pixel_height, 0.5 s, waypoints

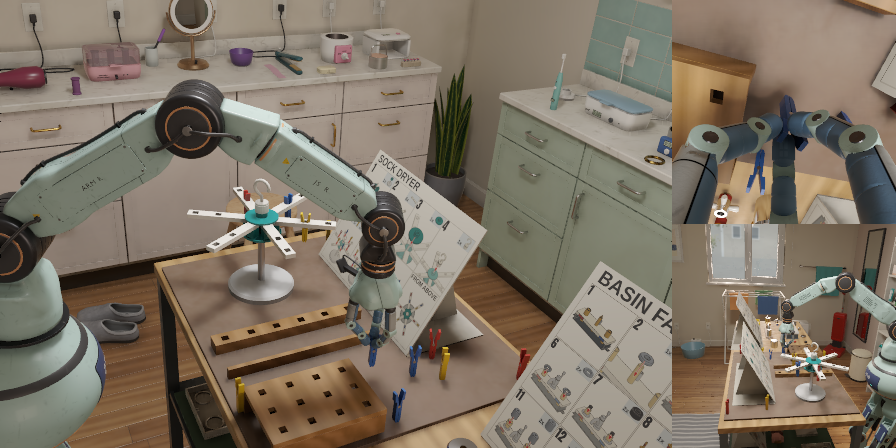R 112 798 1031, 1 100 1, 98 -2 21, 6, tips 0 -10 147, 10 6 147, -10 5 147. Base. Camera 910, 3 48 88, 100 -6 0

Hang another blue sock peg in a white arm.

R305253228500457498494t500504498i495497497m506497497 B500500500
